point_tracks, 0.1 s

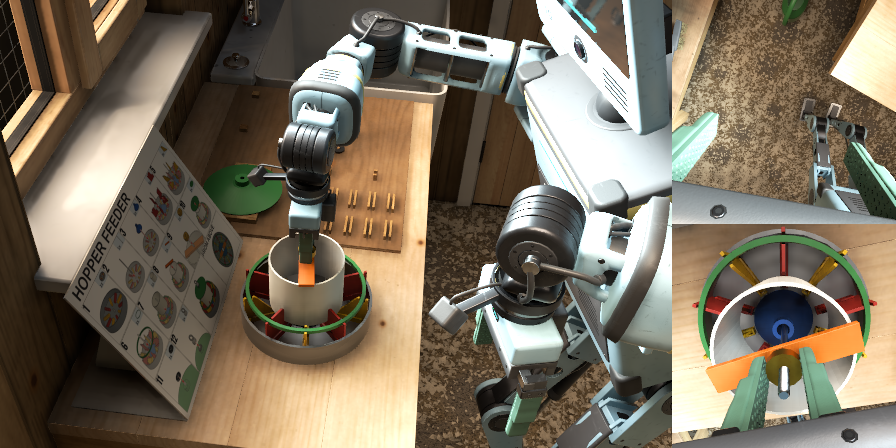R -49 42 1325, -4 75 66, 8 -66 75, 28. L 176 165 850, -4 74 67, -15 -67 73, 110. Base. Camera 1082, 4 -74 -67
0: (306.9, 192.6, 1.246)
1: (304.4, 257.7, 1.308)
2: (307.5, 238.4, 1.343)
10: (521.0, 301.0, 0.769)
11: (482.0, 330.4, 0.897)
12: (518.2, 428.4, 0.802)
base: (0.000, 0.000, 0.000)

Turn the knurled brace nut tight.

0: (306.9, 192.1, 1.245)
1: (305.4, 251.6, 1.317)
2: (306.5, 243.4, 1.332)
10: (520.8, 301.5, 0.770)
11: (481.8, 330.8, 0.897)
12: (518.1, 428.8, 0.802)
